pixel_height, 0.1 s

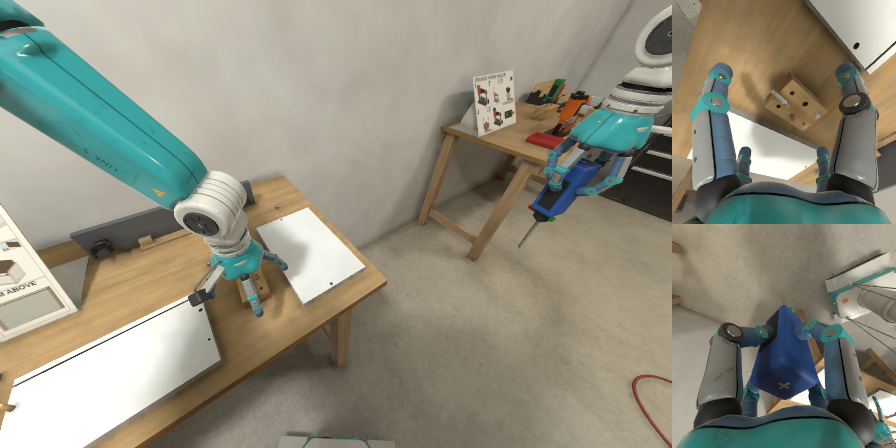R 432 224 361, 0 100 1, -95 0 -30, 34, tips 0 -23 121, 23 0 121, 0 25 122, -24 0 122. L -178 392 264, -7 99 12, -89 -1 -46, 126, tips 0 72 123, 72 0 123, 0 -73 123, -73 0 123. Base. Head 2 42. Camera 481, 0 67 74, 100 0 0

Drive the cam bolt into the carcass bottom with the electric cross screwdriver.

R567182258500500500485t500538471i453499448m501451454r548499453 L248279088500500500499t500499500i500500500m500500500r500500500 B500499513
